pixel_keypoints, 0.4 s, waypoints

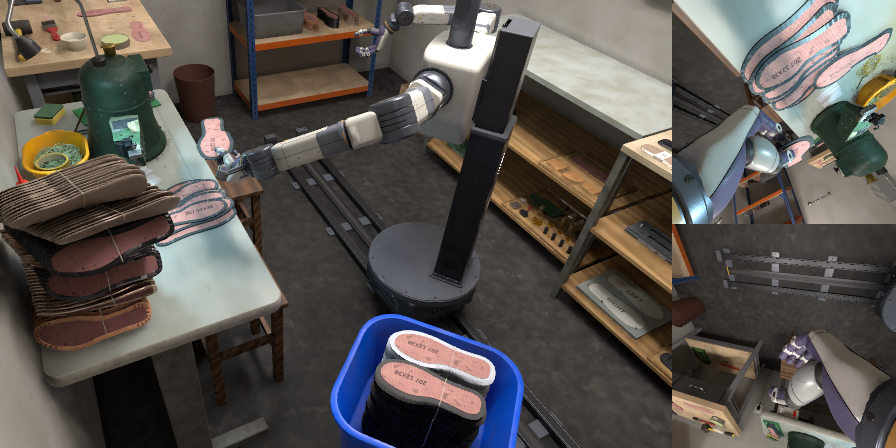R 92 -752 2123, -98 1 18, 13 73 67, 46, tips 15 16 124, 21 77 125, 4 78 126, -12 78 122, -28 80 109. L -315 -187 1381, -62 -61 50, 13 -70 -70, 0, tips 16 -36 124, 22 -50 125, 5 -50 123, -12 -50 121, -28 -49 109. Base. Camera 1706, 6 -76 -65

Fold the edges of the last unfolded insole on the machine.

R540227491511222482512241479t500500500i500500500m500500500r500500500l500500500 L415399562400357564400368567t501487496i498509496m500503499r500501499l500499500 B500500500
